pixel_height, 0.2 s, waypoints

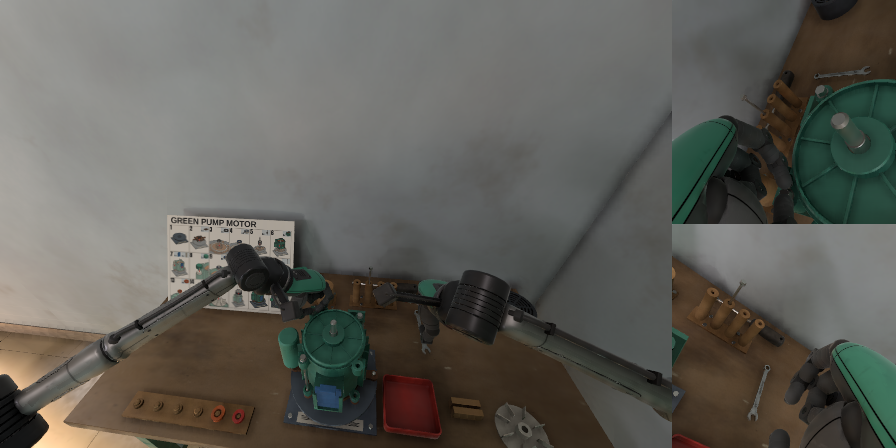R 166 430 284, 1 100 0, 19 0 98, 12, tips 17 28 106, 17 66 108, 6 43 74, -10 40 66, -21 39 60. L -53 479 348, 1 100 1, -78 1 -63, 0, tips 16 -38 107, 21 -56 110, 7 -45 69, -10 -41 62, -22 -40 56. Base. Camera 693, 0 57 82, 100 0 0

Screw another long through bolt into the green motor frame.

R421323263500500500501t499500500i500500500m500500500l500500500 L312311212500500500500t494498499i504503499m500500499r500500500l500500500 B500500500
